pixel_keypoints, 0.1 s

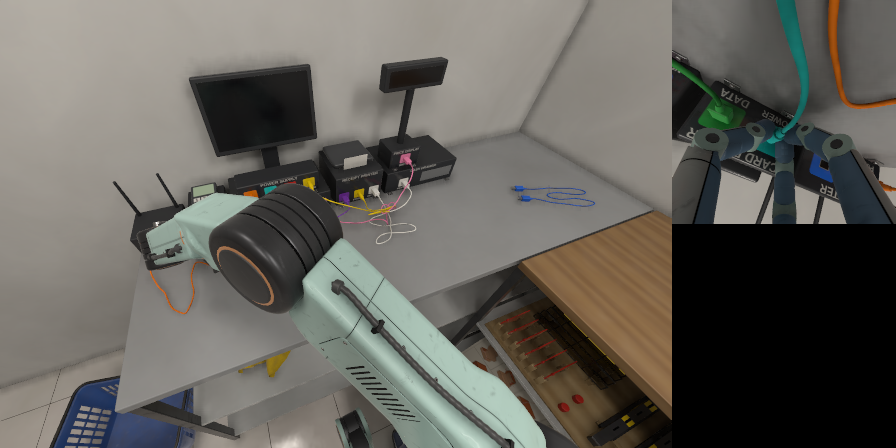R -383 45 734, -24 1 97, -93 27 -24, 4, tips 0 -18 146, 6 3 146, -5 4 146. Base. Head -21 47. Camera 603, 0 -68 -73

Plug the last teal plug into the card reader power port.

R351523504369517505357522502t500521489i479486482m522485482
